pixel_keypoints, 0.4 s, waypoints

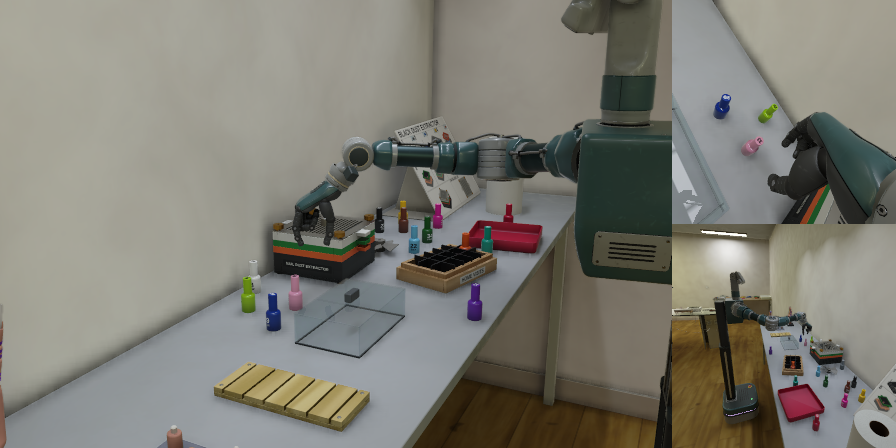R -52 37 1533, 2 97 26, -100 3 -1, 27, tips 15 17 125, 15 76 125, 6 43 74, -10 40 66, -22 39 60. Base. Camera 1488, -2 -96 -27

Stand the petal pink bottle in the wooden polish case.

R456475490467550490450551490t500500500i500499500m500500500r500500500l500500500 B500500500
